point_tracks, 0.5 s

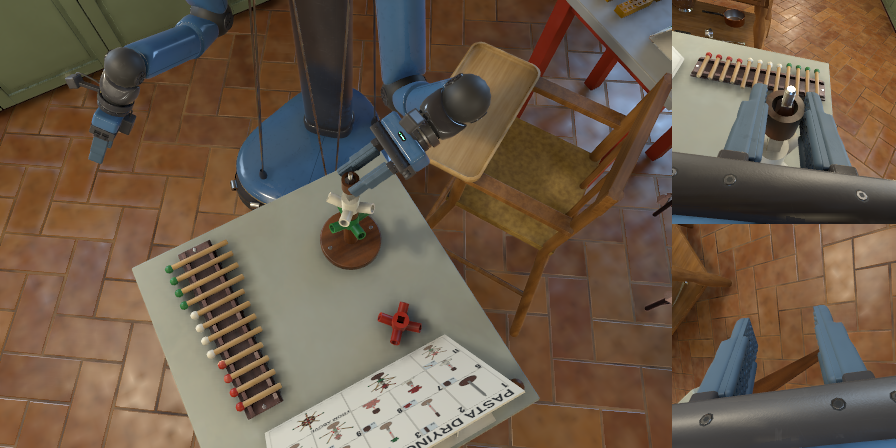R -519 -166 1141, -49 62 61, 2 -69 72, 48. L 26 -73 857, -81 56 19, -48 -81 34, 29. Base. Camera 1859, -3 -38 -93
0: (112.5, 106.7, 1.067)
1: (94.8, 157.2, 1.116)
2: (105.6, 139.1, 1.165)
10: (410.9, 136.1, 0.834)
11: (343.6, 167.5, 0.865)
12: (358.0, 190.4, 0.849)
base: (0.000, 0.000, 0.000)

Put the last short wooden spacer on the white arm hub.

10: (408.3, 148.4, 0.870)
11: (344.5, 179.4, 0.901)
12: (357.0, 199.3, 0.886)
